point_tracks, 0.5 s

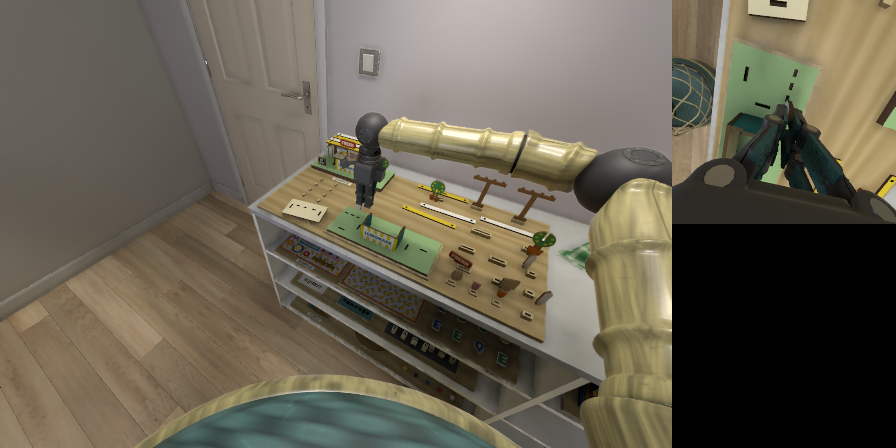R 93 -76 819, 0 72 69, 53 -59 61, 5. Base. Head 9 44. Camera 630, 0 -72 -70
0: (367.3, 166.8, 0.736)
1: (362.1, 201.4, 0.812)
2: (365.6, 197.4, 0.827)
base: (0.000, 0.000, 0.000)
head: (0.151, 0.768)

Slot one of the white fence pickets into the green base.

0: (366.8, 174.7, 0.755)
1: (361.9, 207.2, 0.832)
2: (364.7, 203.9, 0.845)
base: (0.000, 0.000, 0.001)
head: (0.153, 0.768)
